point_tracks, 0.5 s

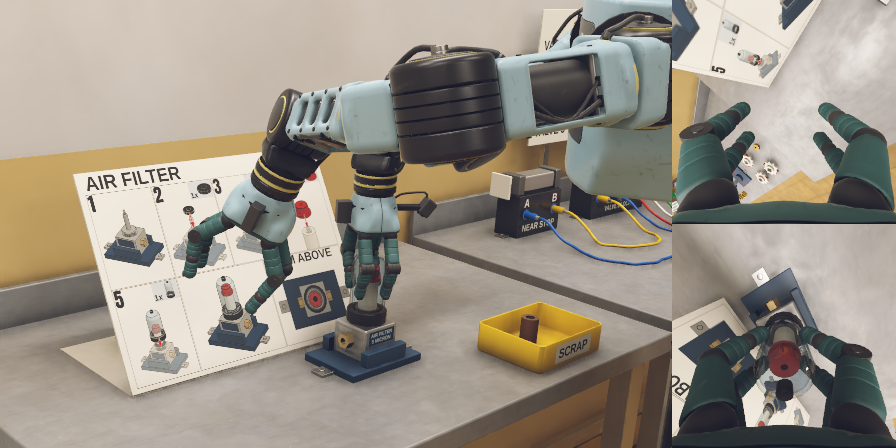R 45 85 1448, -6 96 26, 27 27 -92, 31, tips 20 -23 130, 19 24 131, -19 22 131, -19 -22 131. L -132 69 1241, -43 82 37, 87 49 -6, 70, tips 19 44 131, 19 -43 131, -19 -42 131, -19 43 131. Base. Camera 585, 6 -96 -27
0: (372.7, 201.0, 1.416)
1: (361.5, 277.3, 1.471)
2: (372.1, 288.9, 1.424)
3: (0.020, -0.023, 0.130)
4: (0.019, 0.024, 0.131)
5: (-0.019, 0.022, 0.131)
6: (-0.019, -0.022, 0.131)
10: (266.7, 197.2, 1.197)
11: (258.6, 297.7, 1.238)
12: (194.4, 261.3, 1.244)
13: (0.019, 0.044, 0.131)
14: (0.019, -0.043, 0.131)
15: (-0.019, -0.042, 0.131)
16: (-0.019, 0.043, 0.131)
base: (0.000, 0.000, 0.000)

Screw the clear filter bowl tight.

0: (373.3, 200.6, 1.416)
1: (367.1, 278.3, 1.466)
2: (367.3, 286.6, 1.432)
3: (0.019, 0.003, 0.118)
4: (0.019, -0.017, 0.108)
5: (-0.019, -0.017, 0.108)
6: (-0.019, 0.018, 0.108)
10: (267.3, 196.9, 1.197)
11: (259.2, 297.6, 1.238)
12: (194.6, 260.9, 1.244)
14: (0.019, -0.044, 0.131)
15: (-0.019, -0.043, 0.131)
16: (-0.019, 0.042, 0.131)
